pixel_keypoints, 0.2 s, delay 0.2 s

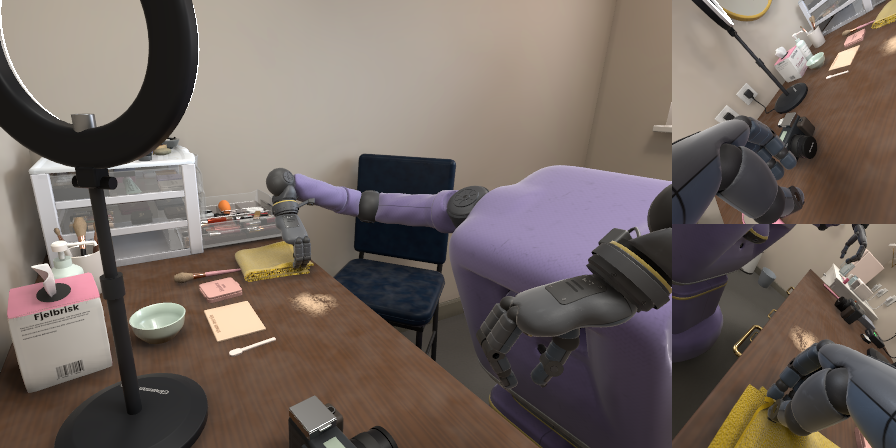R -90 92 994, -3 94 35, 38 33 -86, 0, tips 17 32 106, 26 45 107, 7 45 107. L 188 146 407, -10 94 31, 99 11 0, 19, tips 17 -23 105, 26 -58 106, 7 -58 106. Camera 420, 1 -95 -30

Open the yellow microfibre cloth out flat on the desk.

R461472498461541494464546494t504532484i500480487m500488494 L717552500t500500500i500500499m500500499
